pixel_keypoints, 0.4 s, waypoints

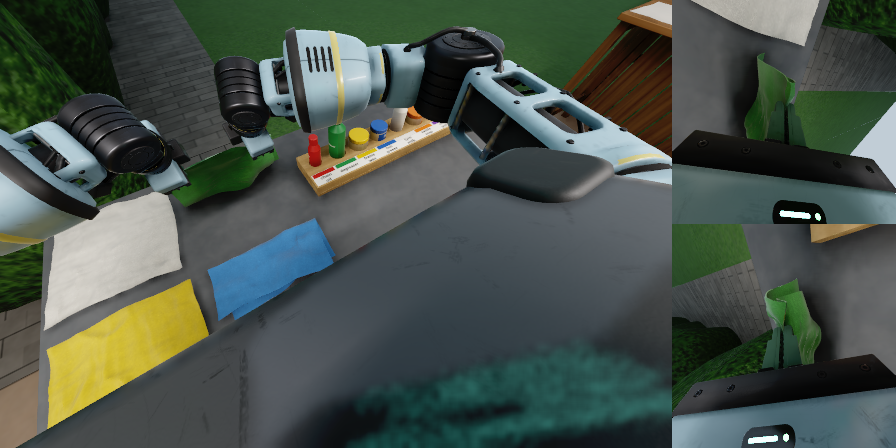R -197 -189 530, -29 1 96, 45 88 13, 2. L -339 -113 483, -28 -1 96, -45 -88 -14, 2. Base. Head -31 61. Camera 1285, 0 -49 -87

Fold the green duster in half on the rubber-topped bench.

R424380509423398506429415508 L329434508351445507356455505 B500500500
